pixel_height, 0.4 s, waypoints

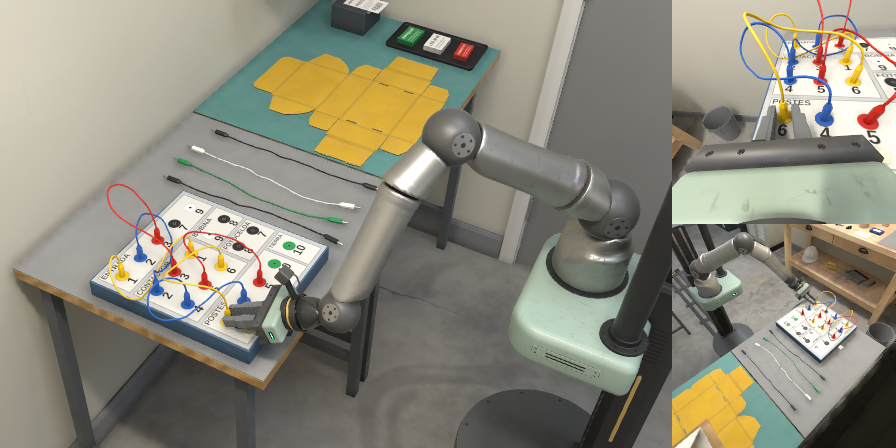R -127 1223 1094, -88 40 27, 29 0 96, 21. Camera 1284, 4 67 74, 100 -6 0

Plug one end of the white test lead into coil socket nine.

R271301118497500490499
